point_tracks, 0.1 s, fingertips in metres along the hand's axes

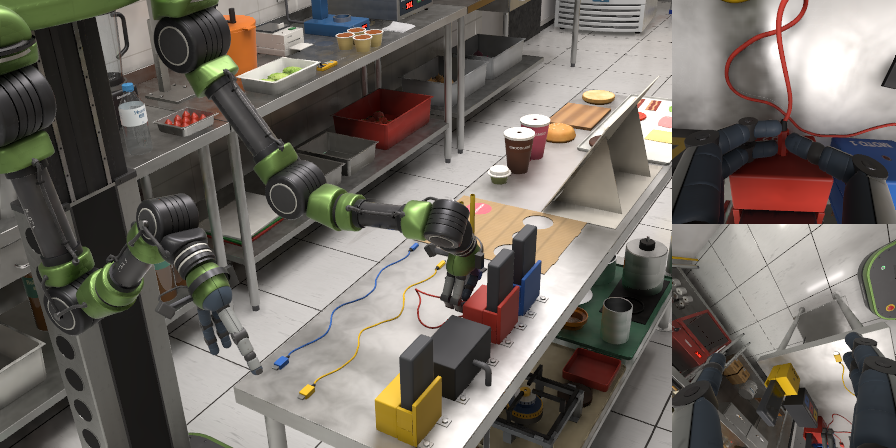R -156 202 1221, 32 91 27, -49 -9 87, 126, tips 0 -75 146, 12 74 147, -12 74 147. L 264 167 1633, 6 88 47, 60 -41 69, 5, tips 0 10 127, 12 -11 131, -12 -13 131. Base. Camera 965, -7 -88 -47
0: (206.7, 284.3, 1.188)
1: (253.5, 364.0, 1.158)
2: (218.2, 342.1, 1.285)
3 thumb: (0.000, -0.075, 0.146)
4 index: (0.012, 0.074, 0.147)
5 middle: (-0.012, 0.074, 0.147)
10: (463.0, 253.6, 1.577)
11: (464.9, 300.5, 1.642)
12: (459.2, 306.1, 1.625)
13 thumb: (0.000, 0.010, 0.127)
14 index: (0.012, -0.011, 0.131)
15 middle: (-0.012, -0.013, 0.131)
base: (0.000, 0.000, 0.000)

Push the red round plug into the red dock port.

0: (207.3, 284.5, 1.188)
1: (254.0, 364.3, 1.158)
2: (218.6, 342.3, 1.285)
10: (462.5, 246.0, 1.570)
11: (465.5, 292.2, 1.638)
12: (457.5, 300.0, 1.614)
13 thumb: (0.000, 0.016, 0.128)
14 index: (0.012, -0.017, 0.131)
15 middle: (-0.012, -0.017, 0.131)
